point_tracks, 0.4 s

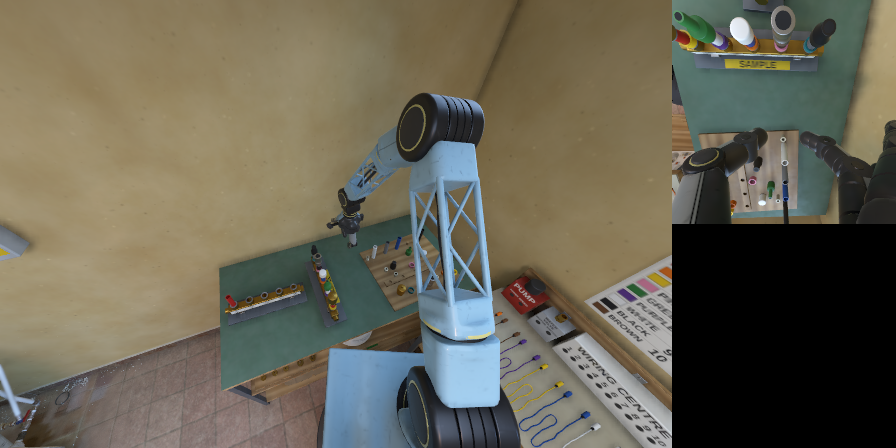R 54 72 1068, -2 65 76, -32 -72 61, 43, tips 0 -34 175, 30 125 156, 0 32 178, -30 125 156. Base. Head 3 47. Camera 1103, 0 -68 -73
0: (348.0, 221.7, 0.977)
1: (348.8, 243.3, 1.049)
2: (344.1, 233.3, 1.087)
3: (0.000, -0.034, 0.175)
4: (0.030, 0.125, 0.156)
5: (0.000, 0.032, 0.178)
6: (-0.030, 0.125, 0.156)
base: (0.000, 0.000, 0.000)
head: (0.054, 0.820)

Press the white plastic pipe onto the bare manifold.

0: (367.7, 217.5, 1.017)
1: (367.2, 238.6, 1.089)
2: (362.1, 229.1, 1.127)
3: (0.000, -0.035, 0.175)
4: (0.030, 0.126, 0.156)
6: (-0.030, 0.126, 0.156)
